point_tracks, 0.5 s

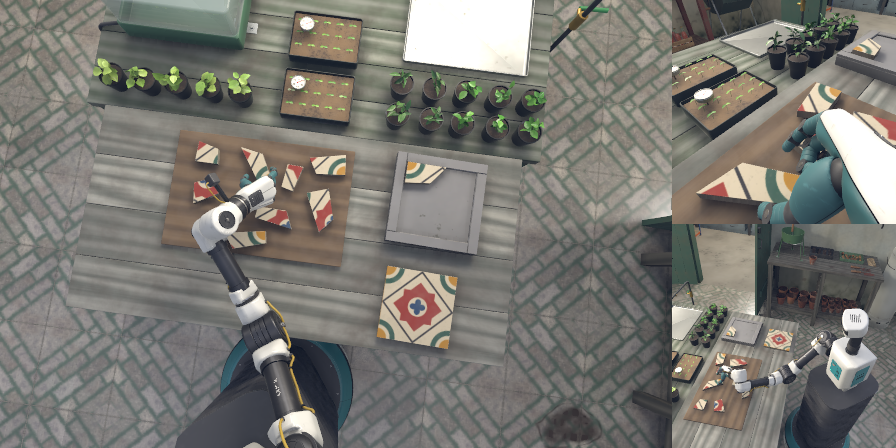R -211 -139 1173, -15 -49 86, 96 -27 1, 40, tips 15 9 125, 15 84 125, 6 44 74, -10 40 66, -21 39 60. Base. Camera 2042, 0 -10 -99
0: (258.6, 191.4, 1.071)
1: (248.2, 175.8, 1.173)
2: (269.0, 169.9, 1.174)
3: (0.015, 0.009, 0.125)
4: (0.015, 0.084, 0.125)
5: (0.006, 0.044, 0.074)
6: (-0.010, 0.040, 0.066)
7: (-0.021, 0.039, 0.060)
base: (0.000, 0.000, 0.000)

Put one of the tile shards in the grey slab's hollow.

0: (257.6, 186.8, 1.085)
1: (247.4, 171.7, 1.187)
2: (268.1, 165.9, 1.188)
5: (0.006, 0.044, 0.075)
6: (-0.010, 0.040, 0.065)
7: (-0.021, 0.039, 0.059)
